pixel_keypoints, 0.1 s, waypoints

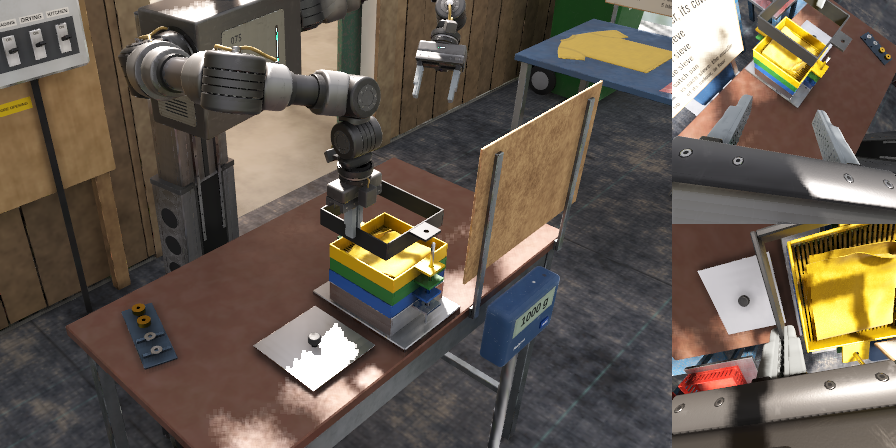R 34 12 1421, -2 83 55, 70 -39 61, 3. L 226 -301 1637, -22 96 -17, -95 -18 26, 71. Base. Camera 1049, 1 -83 -55

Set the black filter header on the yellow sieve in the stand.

R525434518521513518527508515 L606235500577302500615309500 B500500500
